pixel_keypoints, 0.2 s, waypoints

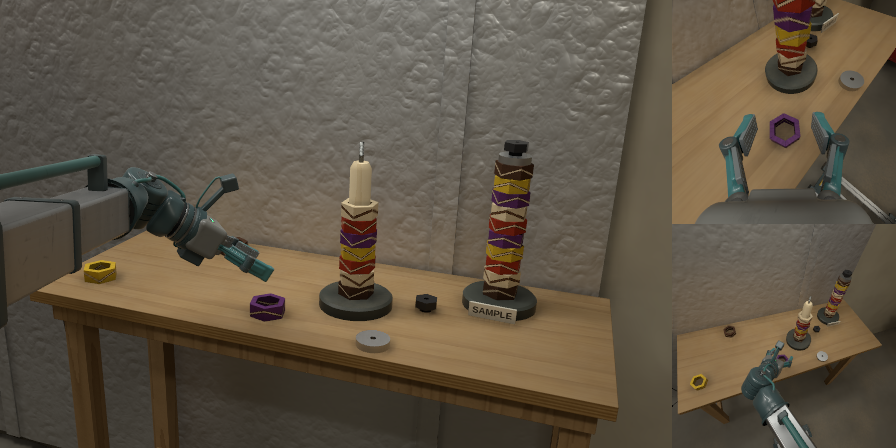R -129 66 1107, 74 46 49, 40 29 -87, 70. Camera 506, 3 -95 -31

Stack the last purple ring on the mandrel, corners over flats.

R361536505412568507429597508
